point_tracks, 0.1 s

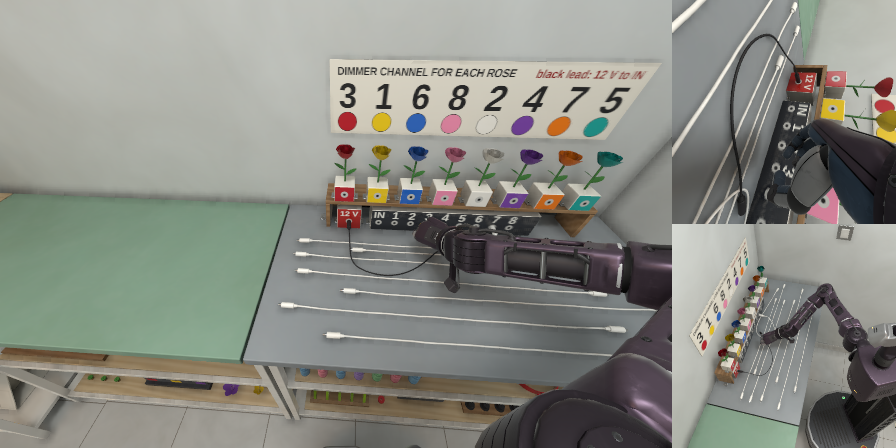R 245 40 655, 48 11 87, -78 -41 48, 9, tips 14 24 90, 15 55 92, 6 37 62, -8 34 55, -18 32 50. Base. Camera 542, 0 -73 -68
0: (423.4, 235.5, 0.551)
1: (437.6, 241.4, 0.648)
2: (426.6, 236.4, 0.662)
3: (0.014, 0.024, 0.090)
4: (0.015, 0.055, 0.092)
5: (0.006, 0.037, 0.062)
6: (-0.008, 0.034, 0.055)
7: (-0.018, 0.032, 0.050)
base: (0.000, 0.000, 0.000)

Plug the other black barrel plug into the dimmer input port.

0: (436.5, 231.8, 0.581)
1: (450.9, 240.9, 0.674)
2: (440.9, 234.9, 0.689)
3: (0.015, 0.024, 0.091)
7: (-0.018, 0.033, 0.049)
